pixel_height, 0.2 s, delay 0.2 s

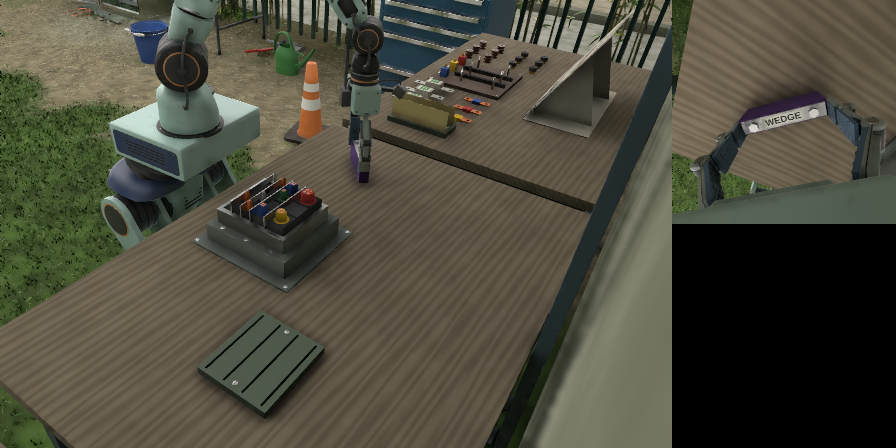R 83 612 1096, 0 100 0, 15 0 -99, 118. Base. Camera 660, 3 60 80, 100 -5 0

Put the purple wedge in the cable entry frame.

R358132109500504500491 B500500500
